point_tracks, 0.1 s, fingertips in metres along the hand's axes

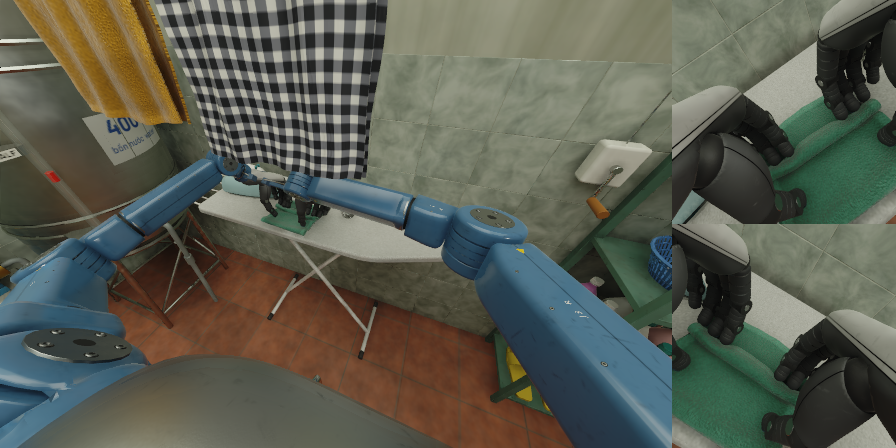R -113 -28 879, -16 69 71, 32 -64 70, 45, tips 21 34 176, 30 100 178, 6 100 178, -18 101 173, -39 103 155. L -224 -64 921, 16 80 58, -57 56 -61, 45, tips 21 -34 176, 30 -100 178, 6 -100 178, -18 -101 172, -39 -103 155. Camera 1466, 0 -76 -66
0: (308.2, 191.1, 0.794)
1: (302.3, 221.0, 0.856)
2: (309.1, 210.6, 0.901)
3 thumb: (0.021, 0.034, 0.176)
4 index: (0.030, 0.100, 0.178)
5 middle: (0.006, 0.100, 0.178)
6 ring: (-0.018, 0.101, 0.173)
7 little: (-0.039, 0.103, 0.155)
10: (269.8, 180.2, 0.851)
11: (273.7, 211.3, 0.902)
12: (285.1, 203.0, 0.941)
13 thumb: (0.021, -0.034, 0.176)
14 index: (0.030, -0.100, 0.178)
15 middle: (0.006, -0.100, 0.178)
16 ring: (-0.018, -0.101, 0.172)
17 little: (-0.039, -0.103, 0.155)

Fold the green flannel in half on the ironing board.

0: (308.0, 192.2, 0.793)
1: (302.2, 221.9, 0.856)
2: (309.0, 211.4, 0.901)
4 index: (0.030, 0.099, 0.178)
6 ring: (-0.018, 0.100, 0.173)
10: (269.7, 181.0, 0.852)
11: (273.6, 212.0, 0.902)
12: (285.0, 203.8, 0.941)
14 index: (0.030, -0.099, 0.178)
15 middle: (0.006, -0.099, 0.178)
